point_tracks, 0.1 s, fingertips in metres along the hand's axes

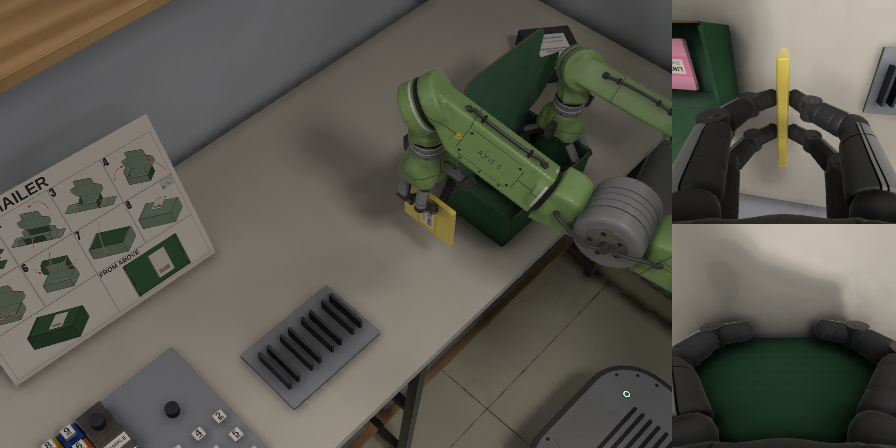R 451 -137 1655, -2 61 79, 70 58 -43, 48, tips 19 -32 131, 18 32 131, -18 32 130, -18 -32 131. L 158 -44 1324, 11 51 85, -72 63 -29, 5, tips 19 9 146, 18 -12 146, -18 -12 146, -18 10 146. Base. Camera 1237, 0 -60 -80
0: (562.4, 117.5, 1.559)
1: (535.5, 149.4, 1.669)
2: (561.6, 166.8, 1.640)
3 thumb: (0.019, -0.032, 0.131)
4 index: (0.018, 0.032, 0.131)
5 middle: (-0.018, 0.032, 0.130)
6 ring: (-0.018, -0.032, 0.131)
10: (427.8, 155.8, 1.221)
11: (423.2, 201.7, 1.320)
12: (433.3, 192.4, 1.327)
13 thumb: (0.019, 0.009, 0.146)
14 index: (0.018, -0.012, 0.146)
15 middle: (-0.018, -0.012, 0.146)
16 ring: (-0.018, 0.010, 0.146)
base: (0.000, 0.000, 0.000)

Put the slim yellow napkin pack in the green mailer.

0: (561.3, 123.1, 1.568)
1: (535.3, 154.4, 1.679)
2: (561.3, 171.8, 1.649)
4 index: (0.018, 0.033, 0.131)
5 middle: (-0.018, 0.031, 0.135)
6 ring: (-0.018, -0.034, 0.134)
10: (449.5, 139.8, 1.247)
11: (447.2, 183.0, 1.348)
12: (455.0, 175.5, 1.353)
13 thumb: (0.019, -0.001, 0.142)
14 index: (0.018, 0.002, 0.140)
15 middle: (-0.018, 0.001, 0.141)
16 ring: (-0.018, 0.000, 0.142)
